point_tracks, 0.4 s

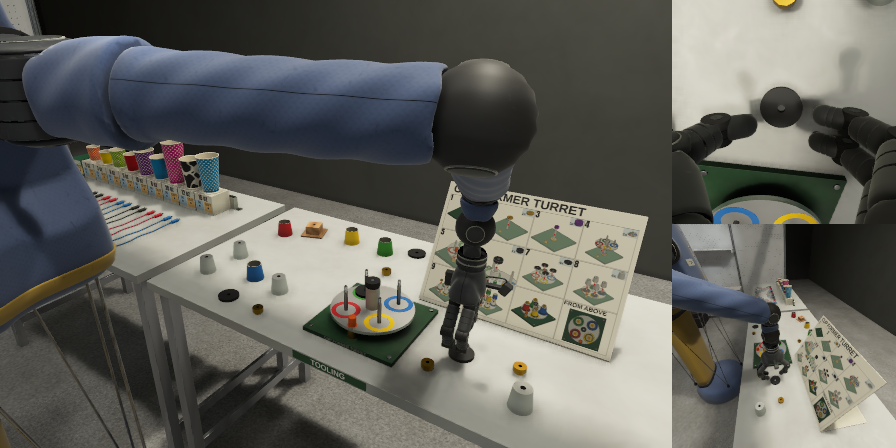R 278 247 1057, 1 91 40, -50 35 -79, 53, tips 0 -38 163, 15 37 164, -15 37 164. Base. Camera 710, -2 -91 -40
0: (467.1, 288.5, 1.009)
1: (466.4, 326.9, 1.086)
2: (456.6, 344.8, 1.029)
3: (0.000, -0.038, 0.163)
4: (0.015, 0.037, 0.164)
5: (-0.015, 0.037, 0.164)
base: (0.000, 0.000, 0.000)

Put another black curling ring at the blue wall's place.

0: (465.9, 300.0, 1.025)
1: (465.8, 337.0, 1.102)
2: (455.8, 355.1, 1.045)
3: (0.000, -0.038, 0.162)
